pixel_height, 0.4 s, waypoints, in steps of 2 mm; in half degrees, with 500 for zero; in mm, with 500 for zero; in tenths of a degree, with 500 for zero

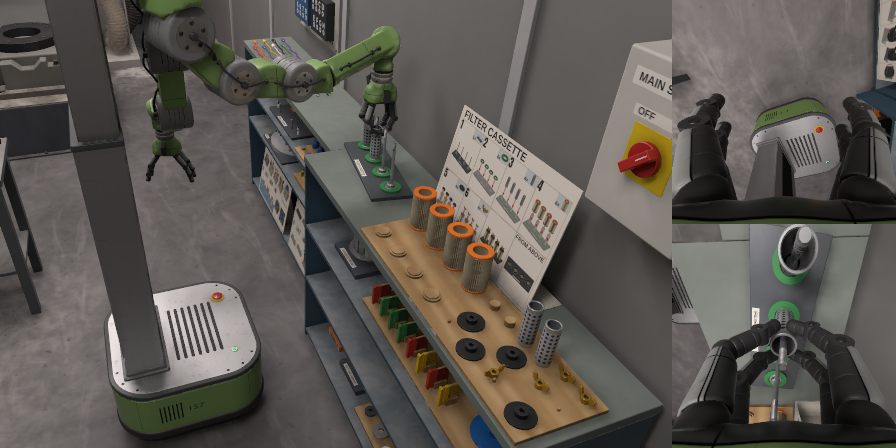R 143 748 1577, -2 100 0, 93 1 36, 5, tips 19 -11 145, 18 10 145, -18 10 145, -18 -10 146. L -540 1047 1789, 0 100 0, 100 0 0, 126, tips 18 74 147, 18 -74 147, -18 -74 147, -18 74 147. Base. Camera 1622, 2 57 82, 100 -3 0

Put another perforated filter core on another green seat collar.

R376127439500500500508t500495500i500506500m500505500r500494500 L170175287 B500500500
